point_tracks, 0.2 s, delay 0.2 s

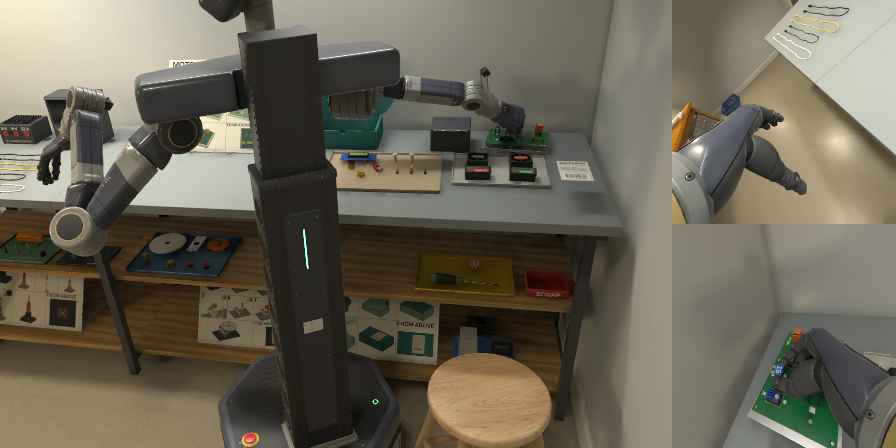R 546 -312 1872, 21 29 93, 97 7 -24, 7, tips 15 31 125, 16 62 126, 7 43 74, -10 40 66, -22 39 59. L -656 -113 1485, 5 86 50, 96 10 -27, 96, tips 15 12 123, 21 -106 124, 4 -106 125, -13 -107 122, -28 -104 102. Base. Camera 1545, -6 -87 -50
0: (511.5, 105.6, 1.760)
1: (504.7, 123.6, 1.875)
2: (513.4, 123.9, 1.869)
3: (0.015, 0.031, 0.125)
4: (0.016, 0.062, 0.126)
5: (0.007, 0.043, 0.074)
6: (-0.010, 0.040, 0.066)
7: (-0.022, 0.039, 0.059)
10: (58.1, 132.5, 1.426)
11: (91.6, 179.6, 1.470)
12: (52.6, 176.1, 1.501)
13: (0.015, 0.012, 0.123)
14: (0.021, -0.106, 0.124)
15: (0.004, -0.106, 0.125)
16: (-0.013, -0.107, 0.122)
17: (-0.028, -0.104, 0.102)
base: (0.000, 0.000, 0.000)

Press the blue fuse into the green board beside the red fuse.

0: (511.5, 105.5, 1.760)
1: (505.7, 123.6, 1.874)
2: (512.3, 123.8, 1.870)
3: (0.017, 0.050, 0.118)
4: (0.018, 0.044, 0.120)
5: (0.007, 0.043, 0.070)
6: (-0.010, 0.040, 0.062)
7: (-0.020, 0.040, 0.056)
10: (58.0, 132.6, 1.426)
11: (91.5, 179.6, 1.470)
12: (52.6, 176.1, 1.501)
